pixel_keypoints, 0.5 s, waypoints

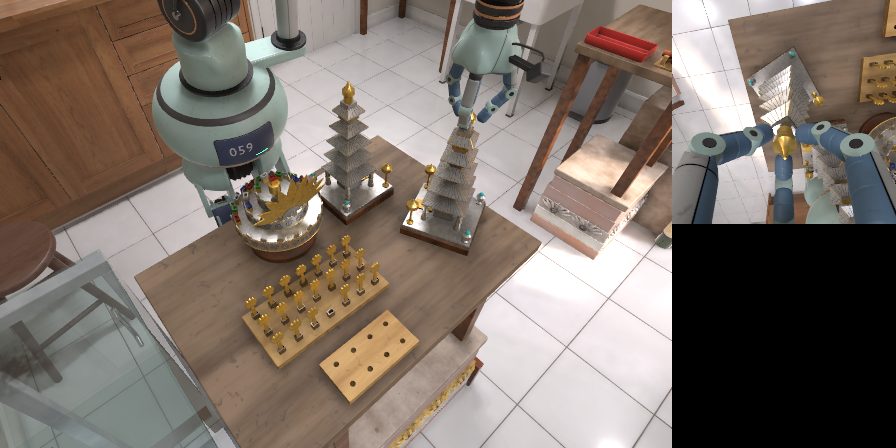R 216 -176 663, 3 65 76, -100 4 0, 25, tips 0 -20 146, 18 11 146, -18 10 146. Base. Camera 655, -3 -65 -76

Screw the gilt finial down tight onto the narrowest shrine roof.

R651227501636324522628349478t500498500i501501500m499501500
